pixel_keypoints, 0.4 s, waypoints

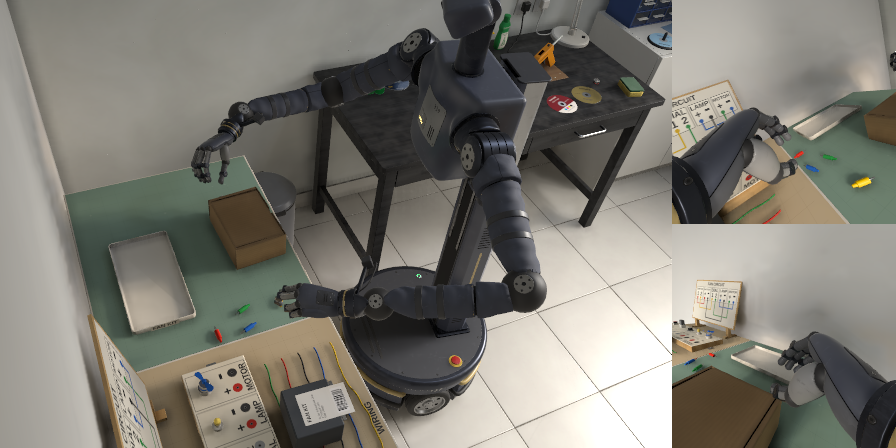R -336 -126 1786, -1 100 -2, -66 -2 -75, 30, tips 15 24 125, 21 69 125, 4 70 125, -13 70 122, -28 72 109. L -109 183 1518, -64 30 71, 76 36 54, 30, tips 15 -24 124, 24 -69 125, 6 -69 125, -10 -41 66, -22 -39 60. Base. Camera 1366, 8 -70 -71

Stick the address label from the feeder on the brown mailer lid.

R379366500384432498372430502t500500500i500500500m499500500r500500500l500500500 L536667479503698464490691463t500500500i500500500m500500500l500500500 B500500500
